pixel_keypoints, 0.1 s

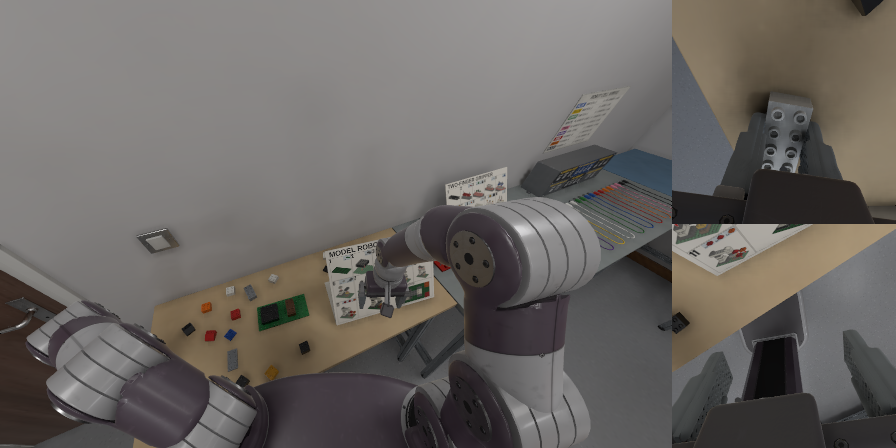R 124 221 633, 0 72 69, 100 -1 1, 94. L -585 460 741, 0 71 70, 100 5 -6, 31. Base. Camera 865, 0 -72 -69

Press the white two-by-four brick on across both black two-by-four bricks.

R549580500523615500562614500 L301689499329707499317705499 B500500500
